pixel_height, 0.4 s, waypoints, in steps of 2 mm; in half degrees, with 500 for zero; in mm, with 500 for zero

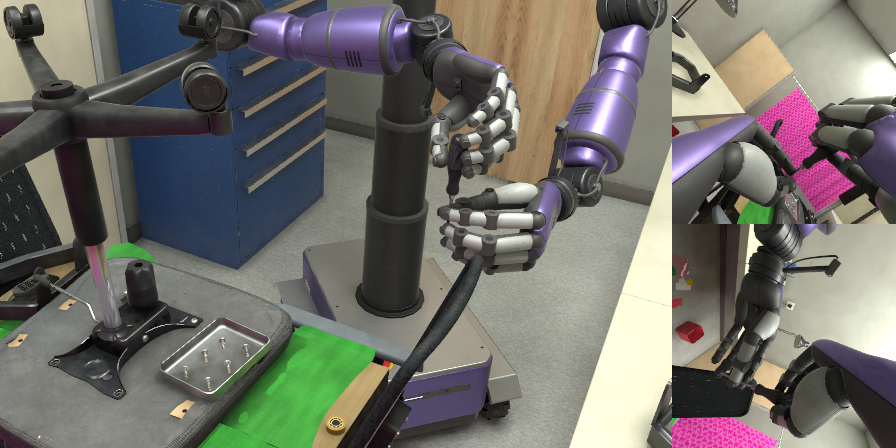R 221 555 1139, -42 29 -86, 89 -3 -45, 23, tips 27 57 217, 37 107 220, 7 107 219, -22 101 211, -48 106 191. L 227 669 1138, -99 -2 -12, -12 0 99, 0, tips 26 -68 217, 38 -93 220, 7 -94 218, -22 -90 213, -49 -93 191. Camera 1605, 1 52 86, 100 -2 0

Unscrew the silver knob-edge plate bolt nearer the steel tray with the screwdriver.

R456158525500500500508t500495500i500505500m500505500r500505500l500505500 L452216468500500500500t503472489i498516493m500506497r501504498l500499500
